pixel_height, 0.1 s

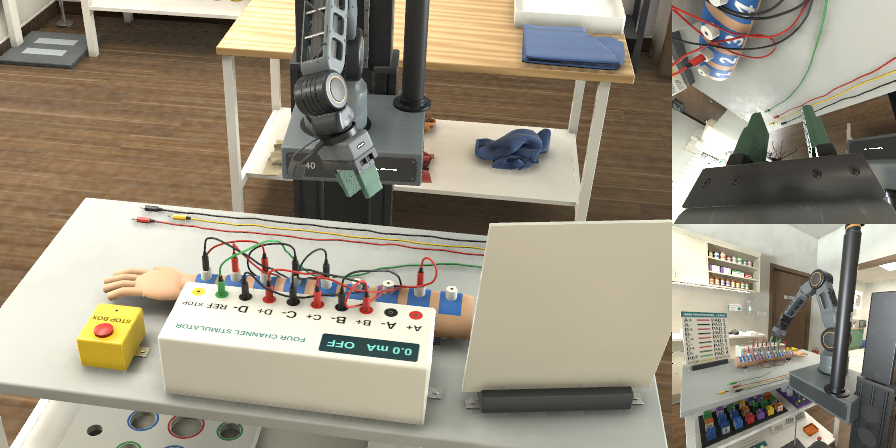R 49 838 1411, 39 91 -14, -61 37 70, 44. Base. Camera 1035, 0 54 84, 100 0 0

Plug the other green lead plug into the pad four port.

R385186188510511488500 B500500500
